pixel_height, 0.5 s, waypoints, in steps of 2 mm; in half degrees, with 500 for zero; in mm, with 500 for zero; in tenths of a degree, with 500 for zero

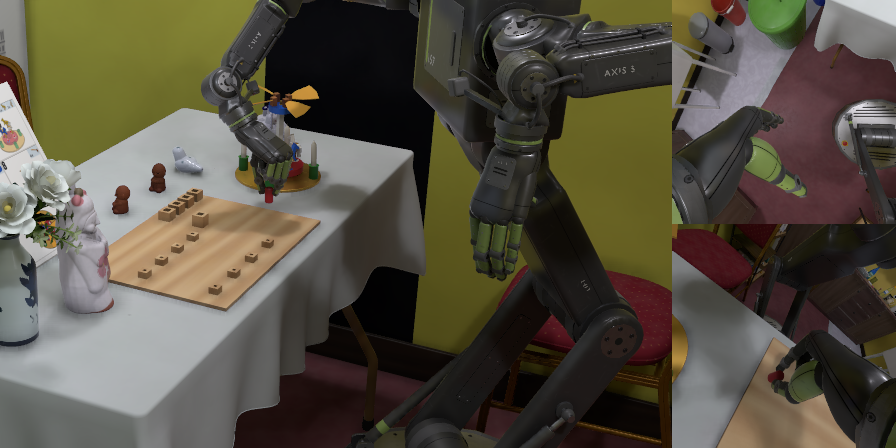R -78 833 2018, 0 100 -1, 93 0 -36, 6, tips 15 28 124, 18 53 126, 6 45 63, -10 41 57, -22 41 51. L 263 606 1357, 38 83 42, 54 -56 62, 96, tips 15 12 123, 21 -106 124, 4 -106 125, -13 -107 122, -28 -104 102. Base. Camera 1635, 2 41 91, 100 -6 0

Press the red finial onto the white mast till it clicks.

R274156431500515500494t504519494i502482491m500500500r499502499l500501499 L507233515 B500500500
